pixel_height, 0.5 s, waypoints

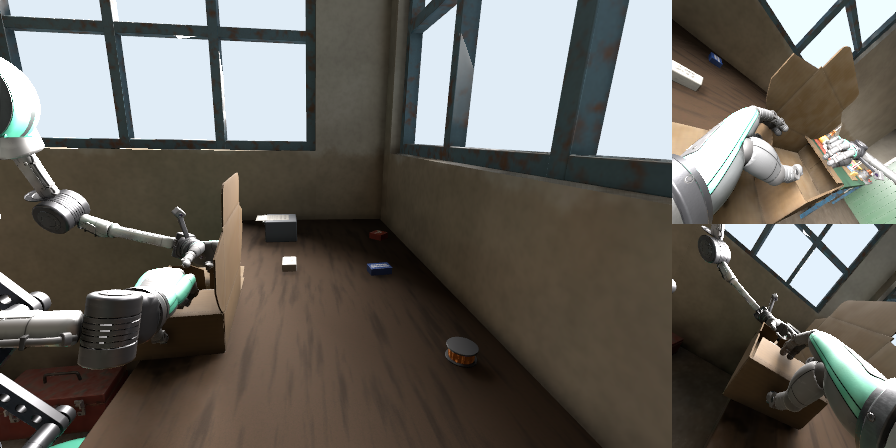R -276 289 492, -11 81 57, -12 -58 80, 63, tips 15 8 124, 24 85 125, 7 86 125, -10 40 66, -22 40 59. L -297 282 702, 14 4 -99, -98 12 -14, 59, tips 19 -11 125, 23 -85 126, 8 -85 126, -10 -40 65, -21 -39 59. Base. Camera 360, 0 25 97, 100 -2 0

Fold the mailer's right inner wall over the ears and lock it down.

R167314069467501492482t500509500i500491500m500500500r500500500l500500500 L203263075500500501501t497501499i500500500m499501500r500500500l501500499 B500500500
